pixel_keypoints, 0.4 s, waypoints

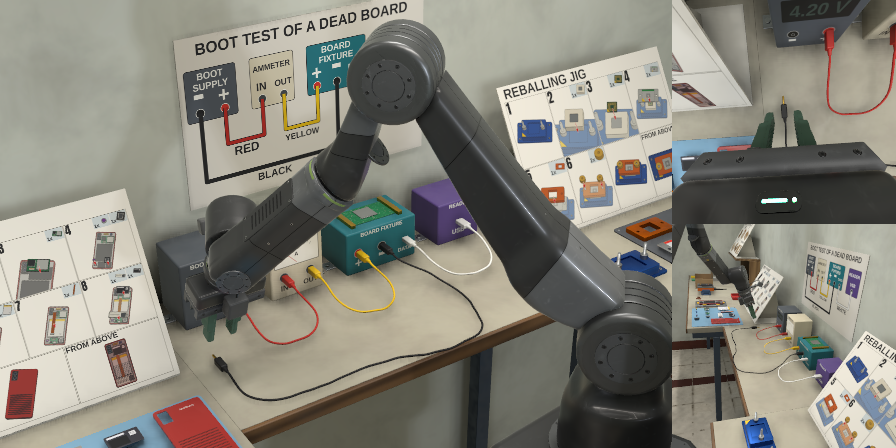R -178 161 1591, -16 69 71, 85 -27 45, 28. Camera 968, -3 -88 -47

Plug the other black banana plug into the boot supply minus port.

R395630519374710518401696518
